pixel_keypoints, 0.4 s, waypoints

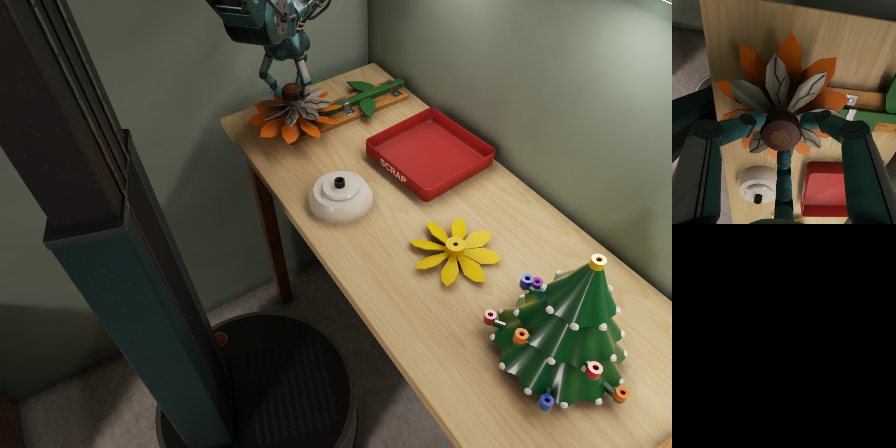R -99 -313 1232, 6 67 74, 99 -13 4, 49, tips 0 -34 152, 27 15 152, -30 17 152. Base. Camera 805, -6 -68 -73

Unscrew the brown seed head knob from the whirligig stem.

R450224500447289515466304484t500501500i500500500m501500500 B500500500
